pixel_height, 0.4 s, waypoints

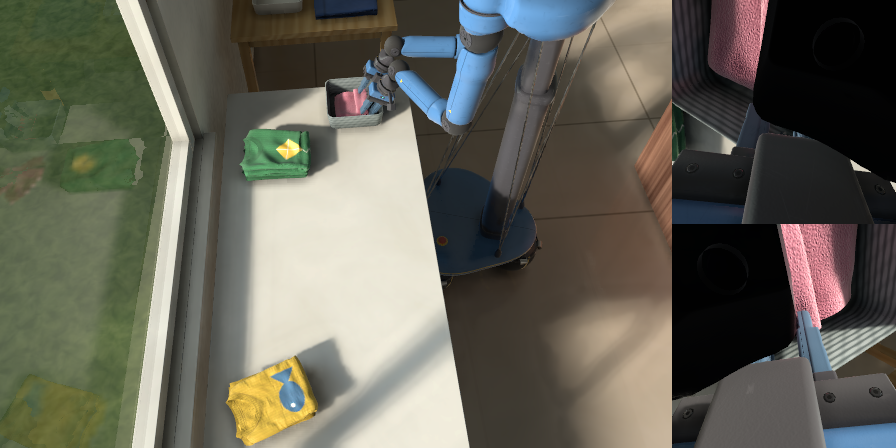R 34 1630 1731, -49 87 -8, -87 -49 -2, 26. L 40 1630 1624, -50 87 2, 86 50 7, 26. Base. Camera 1676, -4 83 56, 100 5 0

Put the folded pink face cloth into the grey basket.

R364089050500501500500 L366109050 B500500500
